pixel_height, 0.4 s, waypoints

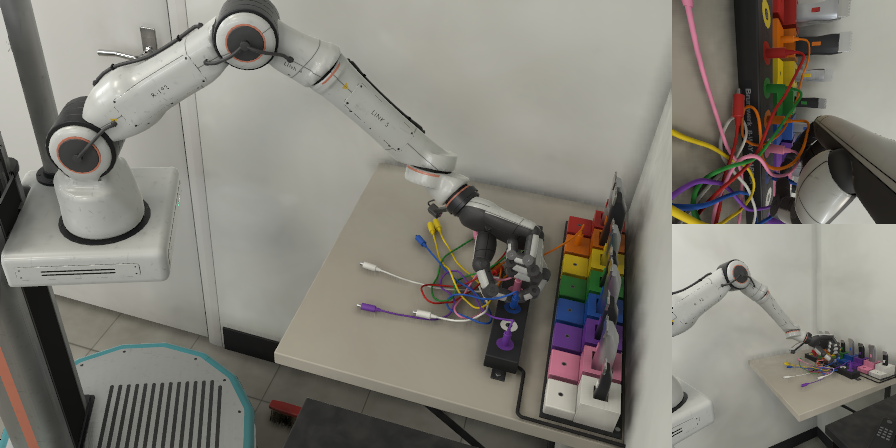R 342 866 912, 6 61 -79, 100 -7 2, 0, tips 24 52 155, 26 78 158, 10 64 88, -15 61 79, -31 60 72. Base. Camera 919, 1 61 79, 100 -2 0

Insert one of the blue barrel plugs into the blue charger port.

R515301050500500500501t502515493i503485491m500500500r500500500l501499501 B500499500
